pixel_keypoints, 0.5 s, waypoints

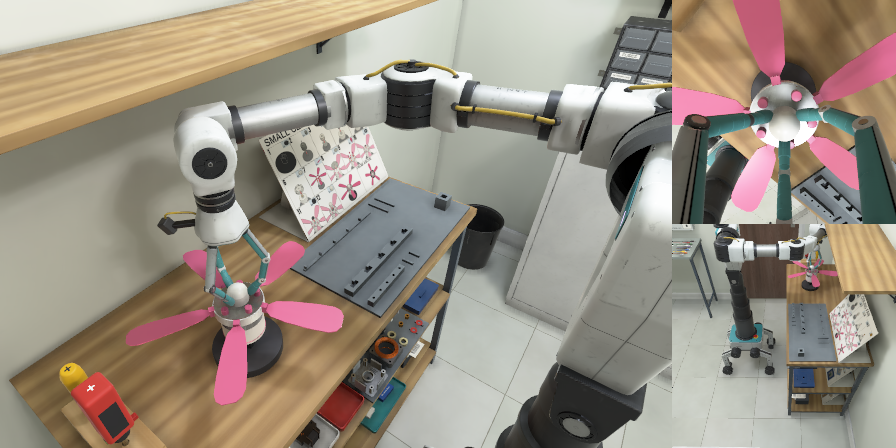R -184 126 772, 0 78 62, 32 -59 74, 32, tips 0 -21 198, 19 11 199, -20 12 199. Base. Camera 1544, 0 -79 -61

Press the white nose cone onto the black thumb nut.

R391533508396615515406594500t500529490i458478479m542478479
